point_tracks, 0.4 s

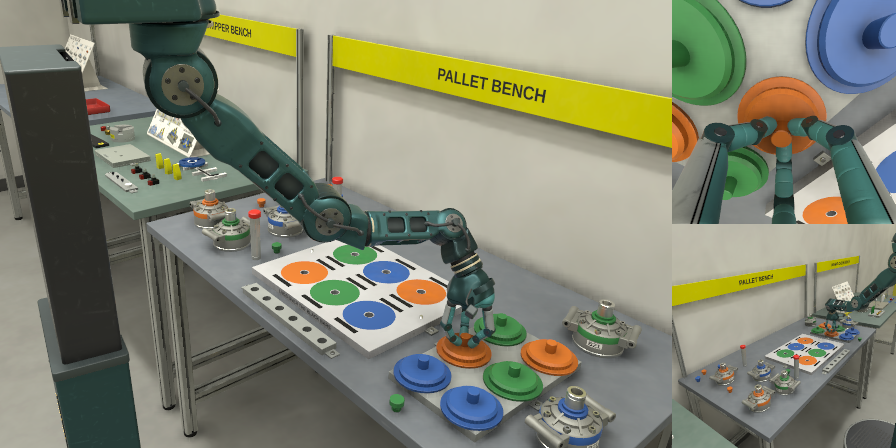R 266 237 1263, -2 91 41, -76 -29 59, 16, tips 0 -18 151, 12 7 151, -14 8 152. Base. Camera 764, 2 -91 -41
0: (469.8, 286.9, 1.213)
1: (470.8, 340.5, 1.252)
2: (455.7, 333.7, 1.273)
3: (0.000, -0.018, 0.151)
4: (0.012, 0.007, 0.151)
5: (-0.014, 0.008, 0.152)
base: (0.000, 0.000, 0.000)

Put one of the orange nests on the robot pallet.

0: (470.7, 279.7, 1.207)
1: (468.3, 332.3, 1.250)
2: (459.7, 328.5, 1.262)
3: (0.000, -0.001, 0.143)
4: (-0.008, -0.005, 0.138)
5: (0.007, -0.005, 0.138)
